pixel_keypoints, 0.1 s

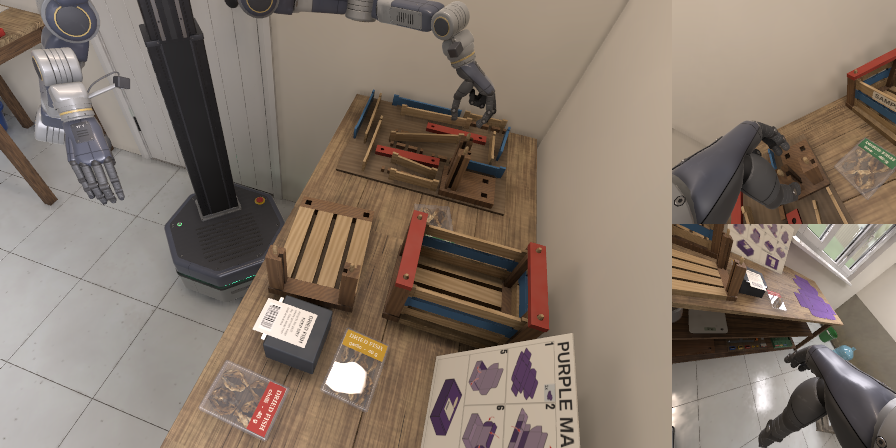R -498 -103 848, -6 62 78, 43 73 -54, 96, tips 15 -12 123, 21 106 124, 4 106 125, -13 107 122, -28 104 102. L 343 -274 983, -14 78 61, -95 -27 14, 49, tips 15 -15 124, 24 -79 125, 6 -79 126, -10 -40 66, -22 -39 59. Base. Camera 826, 6 -62 -78

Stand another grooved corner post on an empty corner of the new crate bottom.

R255366500 L654274538623337534651347533t500500500i500499500m500500500r500500500l501500500 B500500500
